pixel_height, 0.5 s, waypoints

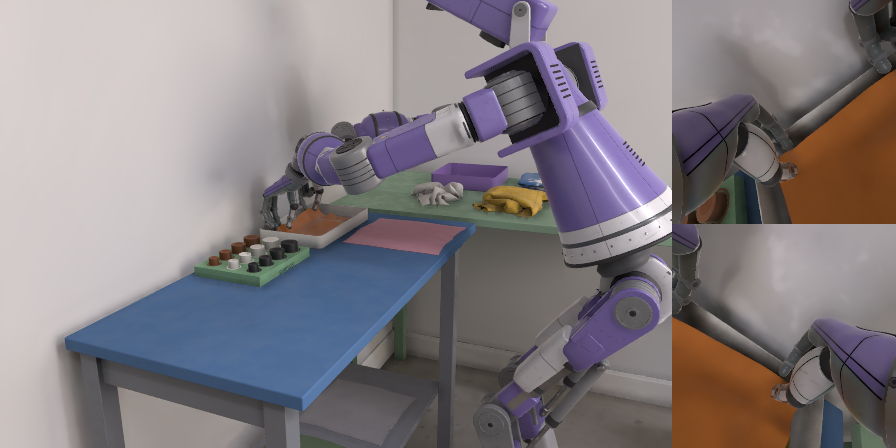R -84 438 1728, 0 100 1, -91 -1 41, 5, tips 15 33 124, 15 62 125, 6 44 72, -10 40 66. L -147 443 1576, 0 100 0, 88 0 -48, 18, tips 15 -30 124, 21 -64 125, 4 -62 125, -13 -63 122. Base. Camera 484, -1 27 96, 100 2 0

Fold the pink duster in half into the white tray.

R310204050500500500499t500500500i500500501m500500502r500500500 L282220045500500500498t500499500i500500500m501500499r500500500
